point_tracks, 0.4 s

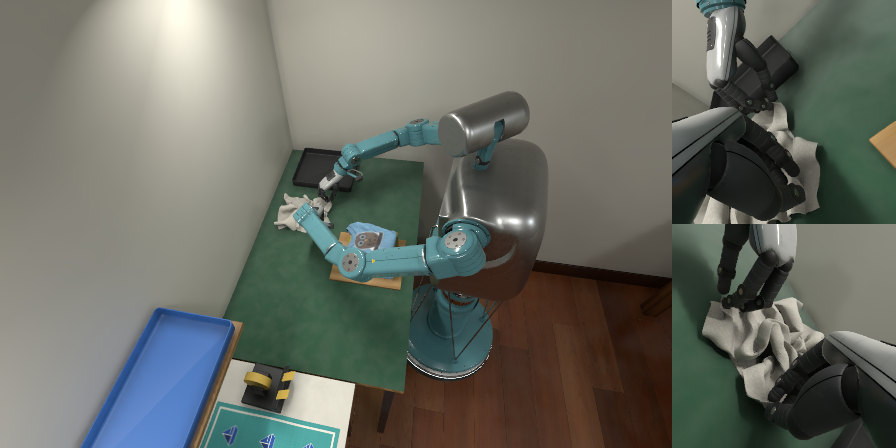R -27 -108 1559, 3 63 78, -95 26 -17, 0, tips 16 41 123, 21 56 125, 4 55 124. L -65 7 1473, 6 61 79, -11 79 -60, 8, tips 15 -35 124, 21 -59 125, 4 -59 125. Base. Camera 1195, -5 -62 -78
0: (327.4, 176.9, 1.465)
1: (330.9, 196.8, 1.561)
2: (326.4, 198.0, 1.557)
3: (0.016, 0.041, 0.123)
4: (0.021, 0.056, 0.125)
5: (0.004, 0.055, 0.124)
10: (315.6, 205.3, 1.378)
11: (318.1, 227.6, 1.465)
12: (319.1, 221.9, 1.482)
13: (0.015, -0.035, 0.124)
14: (0.021, -0.059, 0.125)
15: (0.004, -0.059, 0.125)
base: (0.000, 0.000, 0.000)

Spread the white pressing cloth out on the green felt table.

3: (0.016, 0.052, 0.119)
4: (0.020, 0.048, 0.122)
5: (0.004, 0.053, 0.123)
10: (315.7, 204.6, 1.381)
11: (317.6, 228.0, 1.464)
12: (319.6, 220.0, 1.488)
13: (0.015, -0.030, 0.124)
14: (0.021, -0.064, 0.125)
15: (0.004, -0.063, 0.125)
